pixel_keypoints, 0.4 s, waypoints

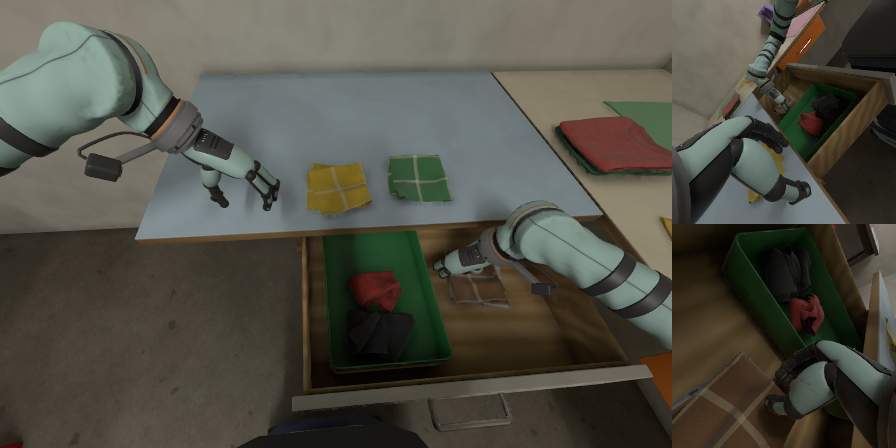R 250 100 574, 25 36 90, -97 14 21, 23, tips 12 22 104, 18 57 105, 4 57 105. L -135 -33 409, -3 58 82, -100 -2 -2, 51, tips 13 -8 104, 17 -71 105, 4 -71 105. Base. Head -5 38. Camera 567, 2 -58 -82

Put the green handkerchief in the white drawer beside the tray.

R637544482627569495602569486t500499500i500502500m500502500 L383364500384465500434467500t500501500i500500500m500500500 B500500500
